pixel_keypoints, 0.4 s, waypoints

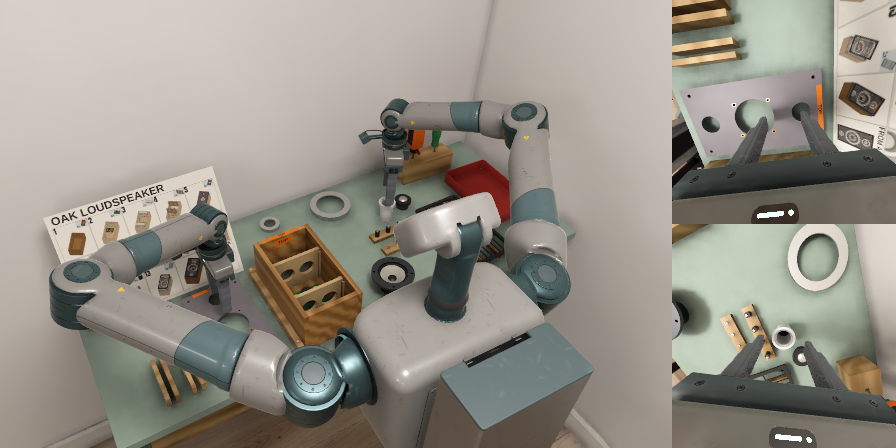R 155 -97 1709, -2 74 67, -1 -67 74, 75. L -289 186 1457, -2 74 68, -53 -58 62, 61. Base. Camera 1990, 2 -74 -68

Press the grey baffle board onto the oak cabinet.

R555400500 L380566506379600504391629507
